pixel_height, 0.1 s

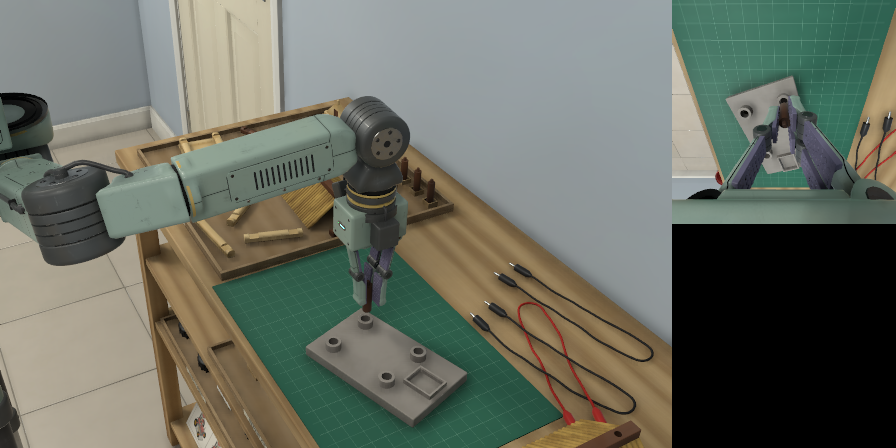R 51 699 867, 0 100 0, 88 0 48, 10. Base. Camera 779, 1 56 83, 100 -1 0

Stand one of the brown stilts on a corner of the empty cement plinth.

R365297066500500500490 B500500500
